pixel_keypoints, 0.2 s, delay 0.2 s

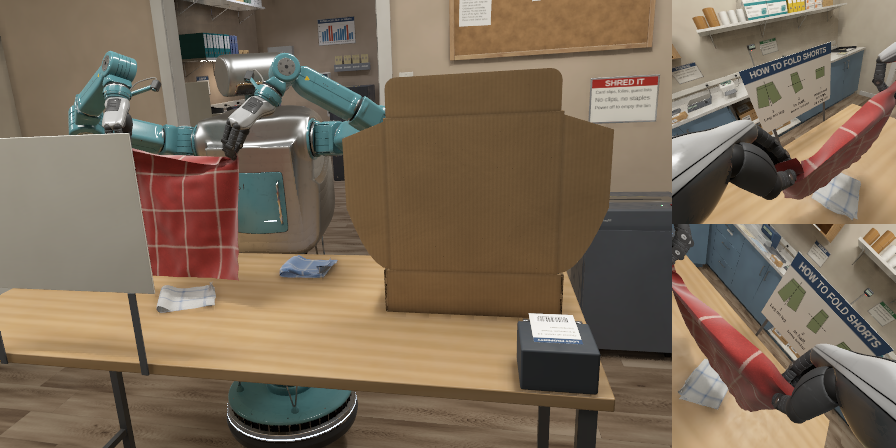R -513 -169 1381, 10 91 39, -9 40 -91, 0, tips 16 43 122, 21 57 124, 4 55 124. L -239 -167 1309, -33 82 47, 41 -32 85, 0, tips 16 -43 122, 21 -57 124, 4 -57 124. Base. Camera 536, -7 -96 -27

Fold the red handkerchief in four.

R279323500294393503288399498t500502499i500499499m500500500 L410321500400389503394393498t501497499i500503499m500500500 B394475500
